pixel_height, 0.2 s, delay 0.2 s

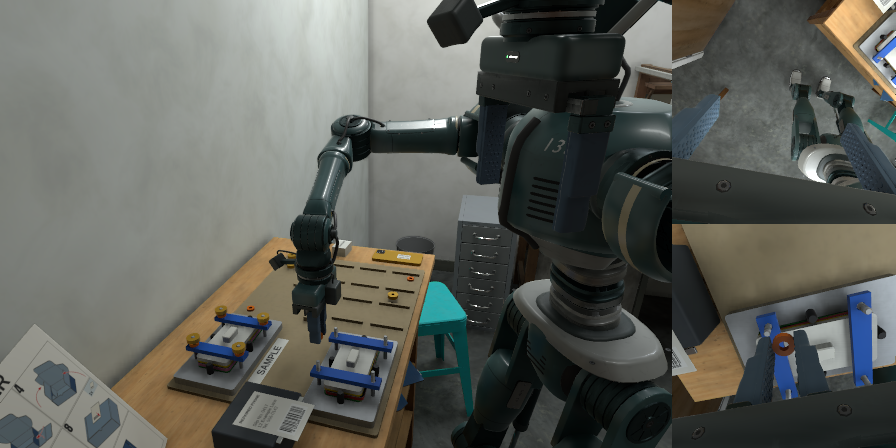R -50 519 708, 0 100 0, 31 0 95, 19. L 155 124 360, 0 100 0, -18 0 98, 110. Base. Camera 649, -1 39 92, 100 3 0

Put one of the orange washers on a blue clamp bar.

R316343119500500500497 L522189525 B500500500
